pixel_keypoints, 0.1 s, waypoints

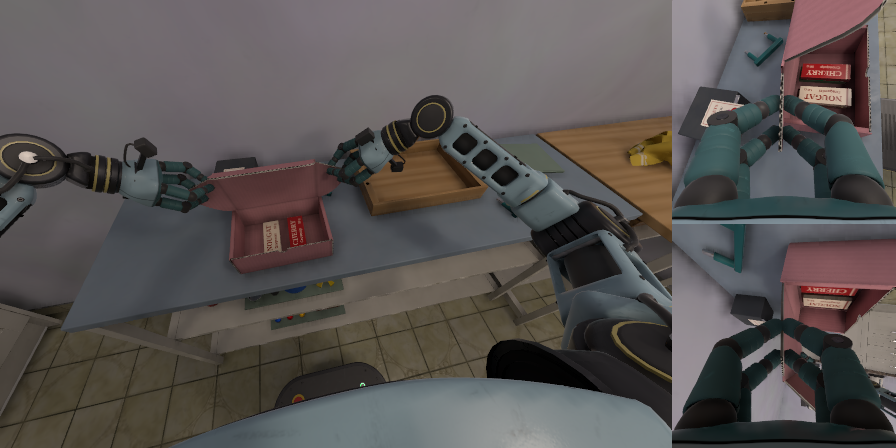R 3 -120 519, -75 31 58, 3 90 -44, 0, tips 18 -8 130, 19 5 131, -19 5 130, -19 -8 130. L -282 -70 481, 64 6 77, 38 84 -39, 0, tips 19 4 129, 19 -9 129, -19 -9 130, -19 4 130. Base. Camera 512, 0 -61 -79

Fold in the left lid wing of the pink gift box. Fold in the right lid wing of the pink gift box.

R543413448501424488496438482t500520489i500470479m500473481r500529481 L301466449373464487368455483t500485491i500525485m500528481r500473480 B500501500
